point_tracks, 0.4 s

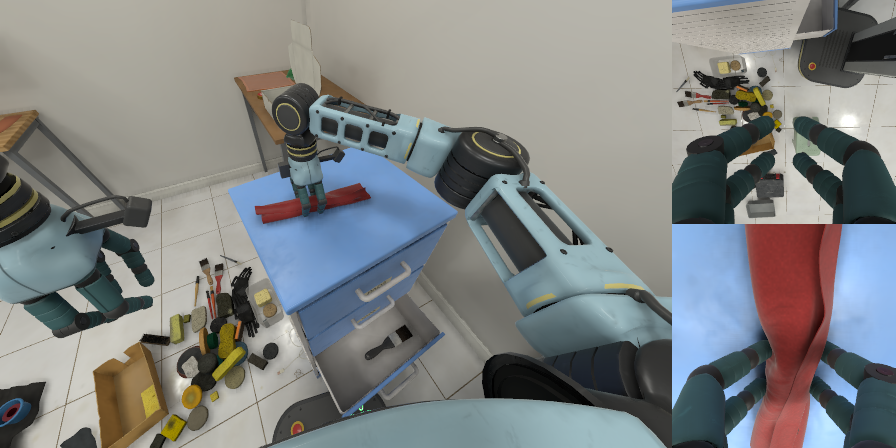R -67 -54 556, 0 66 75, 38 70 -61, 32, tips 19 -16 131, 19 32 131, -19 28 131, -19 -22 129. L -260 88 277, 0 66 75, 43 68 -59, 16, tips 19 16 131, 19 -16 131, -19 -16 131, -19 16 131. Base. Head -15 49. Camera 1348, 0 -66 -75
0: (302.6, 159.0, 0.465)
1: (304.8, 194.7, 0.571)
2: (311.2, 208.0, 0.540)
3: (0.019, -0.016, 0.131)
4: (0.019, 0.032, 0.131)
5: (-0.019, 0.028, 0.131)
6: (-0.019, -0.022, 0.129)
10: (22.6, 234.0, 0.187)
11: (122.9, 307.2, 0.267)
12: (126.6, 282.0, 0.288)
13: (0.019, 0.016, 0.131)
14: (0.019, -0.016, 0.131)
15: (-0.019, -0.016, 0.131)
16: (-0.019, 0.016, 0.131)
base: (0.000, 0.000, 0.000)
head: (-0.260, 0.850)

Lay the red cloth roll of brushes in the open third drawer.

0: (302.3, 152.3, 0.454)
1: (306.4, 194.1, 0.550)
2: (309.0, 199.3, 0.538)
3: (0.019, 0.002, 0.123)
4: (0.019, 0.006, 0.123)
5: (-0.019, 0.005, 0.123)
6: (-0.019, -0.008, 0.125)
10: (23.3, 233.7, 0.187)
11: (123.2, 307.0, 0.267)
12: (126.9, 281.8, 0.288)
